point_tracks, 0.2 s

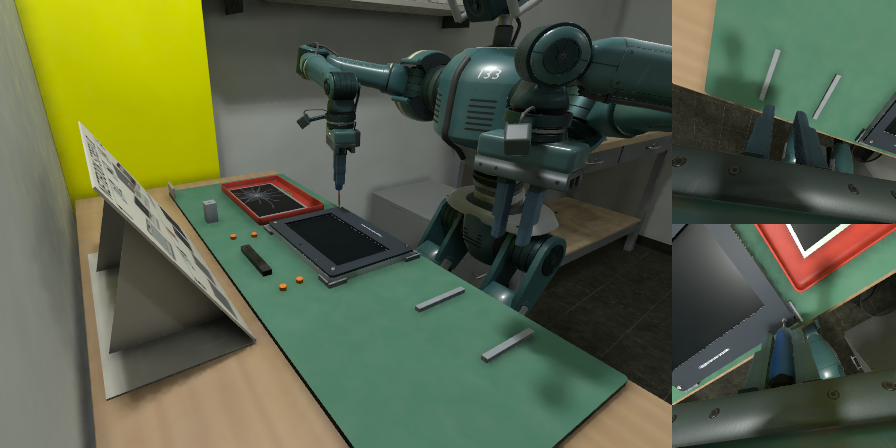R 8 -112 934, -2 91 41, -20 -41 89, 18. L 227 9 501, -2 91 41, -65 -32 68, 22. Base. Camera 392, 2 -91 -41
0: (339.3, 126.4, 0.885)
1: (339.8, 179.1, 0.918)
2: (336.5, 174.4, 0.951)
10: (531.3, 137.3, 0.451)
11: (495.3, 225.0, 0.515)
12: (526.4, 235.8, 0.486)
base: (0.000, 0.000, 0.000)

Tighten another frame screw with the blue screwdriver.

0: (339.2, 130.3, 0.889)
1: (338.9, 181.6, 0.929)
2: (337.2, 179.0, 0.947)
10: (531.2, 137.4, 0.451)
11: (495.2, 225.1, 0.515)
12: (526.3, 235.9, 0.486)
